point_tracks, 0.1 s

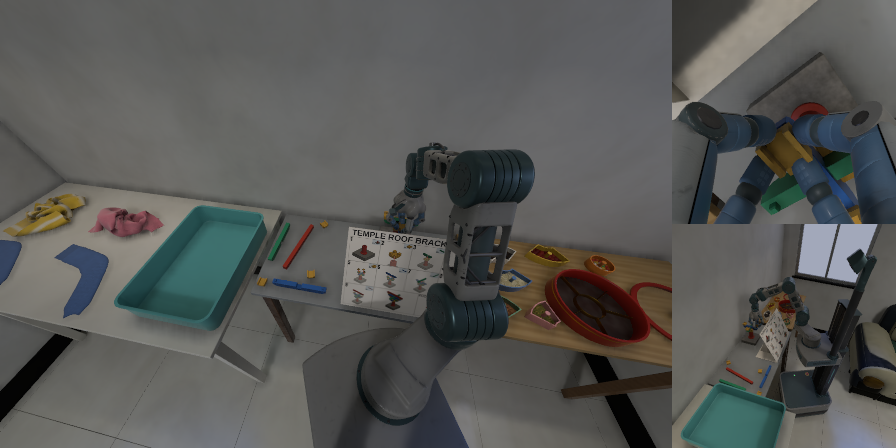R 252 8 841, 2 69 72, 5 -72 69, 25, tips 0 -21 156, 22 0 156, 0 22 157, -22 0 156. Base. Head -15 48. Camera 1553, 0 -67 -74
0: (409.1, 200.7, 0.754)
1: (403.1, 229.5, 0.826)
2: (401.2, 220.8, 0.857)
3: (0.000, -0.021, 0.156)
4: (0.022, 0.000, 0.156)
5: (0.000, 0.022, 0.157)
6: (-0.022, 0.000, 0.156)
base: (0.000, 0.000, 0.000)
head: (-0.263, 0.837)

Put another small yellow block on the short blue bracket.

0: (408.8, 201.8, 0.758)
1: (402.5, 228.9, 0.835)
2: (401.2, 223.0, 0.855)
3: (0.000, -0.011, 0.151)
4: (0.006, 0.000, 0.149)
5: (0.000, 0.006, 0.148)
6: (-0.007, 0.000, 0.149)
